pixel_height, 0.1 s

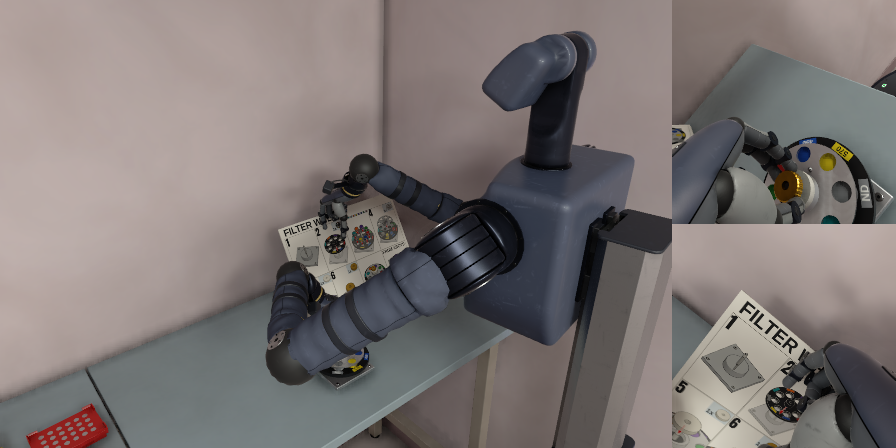R -23 624 1300, 0 100 0, -66 0 75, 40, tips 15 9 124, 15 84 125, 7 43 74, -10 40 66, -22 39 59. L -12 807 1052, -1 100 0, -94 -1 -34, 22, tips 16 -29 124, 24 -66 125, 6 -66 125, -10 -42 57, -22 -41 52. Camera 891, -1 42 91, 100 3 0

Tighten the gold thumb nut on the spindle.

R333228267500500500499t500501500i500500500m500500500r500500500l500500500 L339339084499552499486t499488497i499507498m500506498r500500500l501501501
